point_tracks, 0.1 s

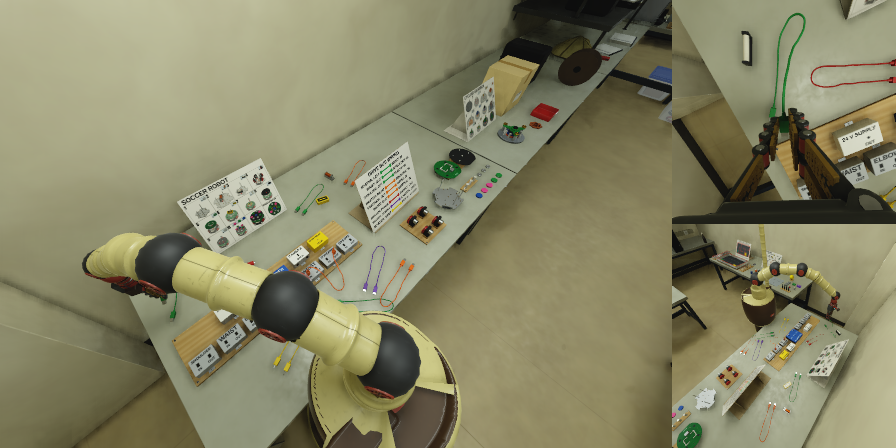R -645 252 949, -2 52 85, 93 -31 21, 14. Base. Camera 1085, 1 -61 -79
0: (137.6, 281.2, 0.847)
1: (153.2, 293.9, 0.945)
2: (163.2, 290.4, 0.953)
base: (0.000, 0.000, 0.000)

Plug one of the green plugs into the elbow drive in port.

0: (131.1, 282.3, 0.823)
1: (149.6, 290.0, 0.930)
2: (155.4, 287.1, 0.936)
